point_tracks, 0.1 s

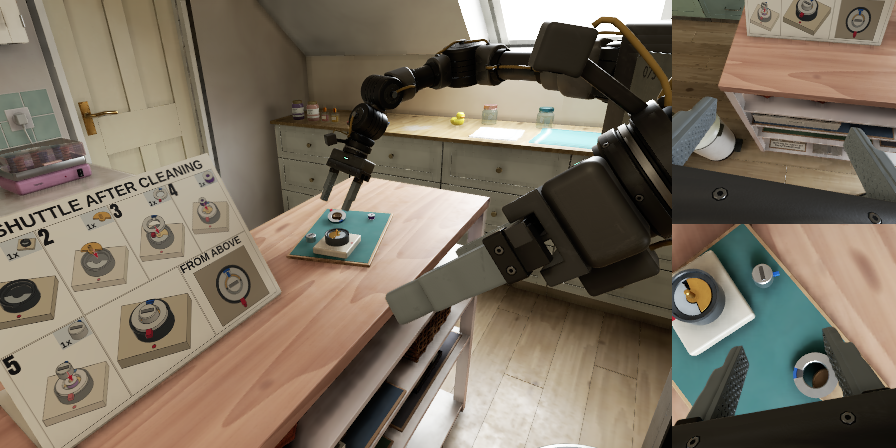R -1 -58 1043, -38 92 11, -70 -36 61, 65. L 80 36 299, -66 46 59, 59 -18 79, 110. Base. Camera 1318, -5 -91 -42
0: (353.1, 154.9, 1.030)
1: (346.8, 205.7, 1.017)
2: (323.0, 194.4, 1.069)
10: (626.4, 187.2, 0.228)
11: (475.6, 252.2, 0.350)
12: (405.3, 303.4, 0.248)
base: (0.000, 0.000, 0.000)

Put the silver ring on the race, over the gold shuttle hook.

0: (350.6, 156.5, 1.055)
1: (348.6, 206.6, 1.042)
2: (321.6, 196.6, 1.084)
10: (626.5, 187.8, 0.228)
11: (475.7, 252.6, 0.350)
12: (405.3, 304.1, 0.248)
